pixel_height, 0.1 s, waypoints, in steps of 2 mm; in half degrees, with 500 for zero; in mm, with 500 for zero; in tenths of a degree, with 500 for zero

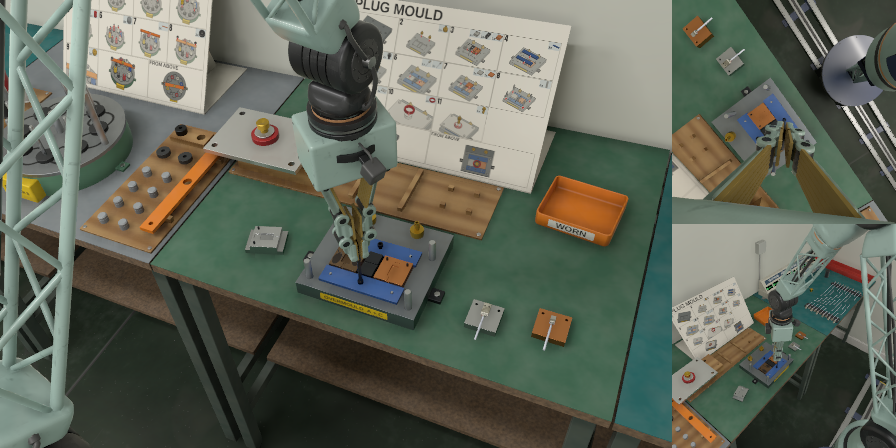R -40 767 701, 0 100 0, -93 0 -36, 3. Base. Camera 1672, -7 72 70, 100 9 0

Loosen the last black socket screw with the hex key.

R353244453501423500497 B500500500
